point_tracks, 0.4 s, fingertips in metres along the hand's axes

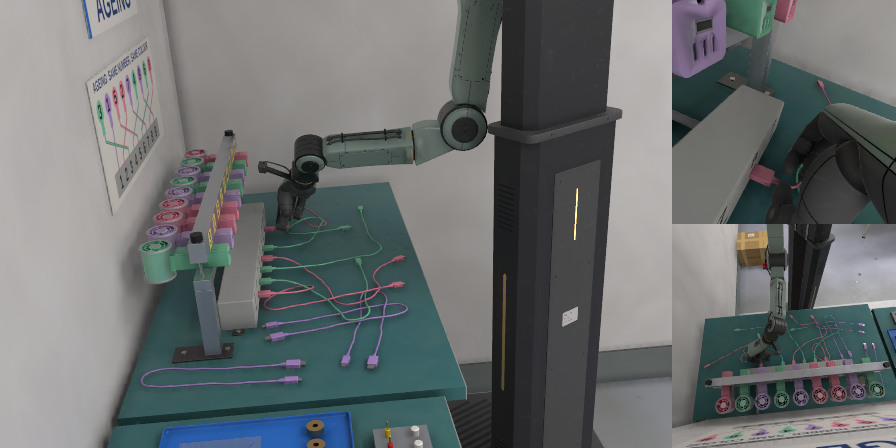R -140 12 1825, -24 92 30, -6 -32 95, 3, tips 22 40 129, 24 72 131, 8 52 89, -13 48 79. Base. Camera 713, -7 -92 -38
0: (289.7, 182.3, 1.790)
1: (278.9, 229.1, 1.814)
2: (279.0, 226.1, 1.836)
3 thumb: (0.022, 0.040, 0.129)
4 index: (0.024, 0.072, 0.131)
5 middle: (0.008, 0.052, 0.089)
6 ring: (-0.013, 0.048, 0.079)
base: (0.000, 0.000, 0.000)

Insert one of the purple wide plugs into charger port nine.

0: (294.0, 175.5, 1.757)
1: (283.0, 223.4, 1.782)
2: (283.0, 220.3, 1.804)
3 thumb: (0.023, 0.039, 0.129)
5 middle: (0.008, 0.052, 0.090)
6 ring: (-0.013, 0.048, 0.080)
